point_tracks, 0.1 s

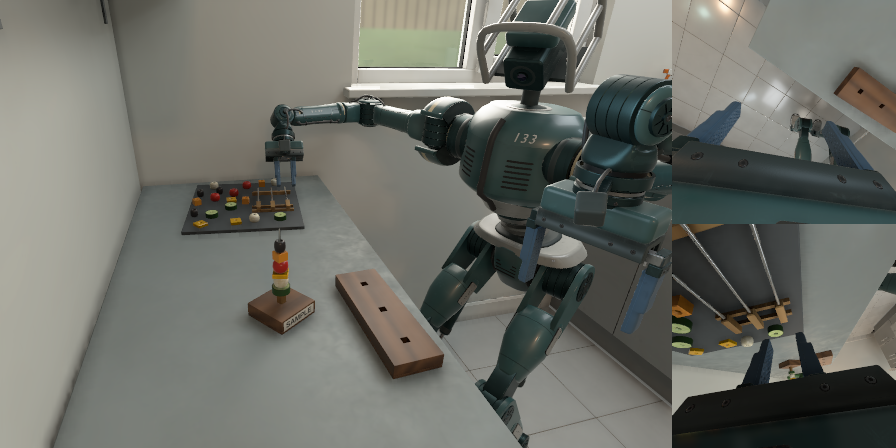R -145 -122 1249, 9 96 -25, 98 -5 17, 32. L 277 81 497, -3 91 42, -59 -35 72, 110. Base. Camera 508, 3 -91 -42
0: (282.8, 143.0, 1.279)
1: (276.2, 181.2, 1.245)
2: (294.1, 180.7, 1.253)
10: (604.8, 196.0, 0.447)
11: (523.3, 268.4, 0.544)
12: (636.1, 321.9, 0.451)
base: (0.000, 0.000, 0.000)

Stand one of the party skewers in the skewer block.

0: (283.0, 144.5, 1.280)
1: (276.5, 182.7, 1.246)
2: (294.3, 182.2, 1.255)
10: (604.7, 196.0, 0.447)
11: (523.2, 268.4, 0.544)
12: (636.0, 321.9, 0.450)
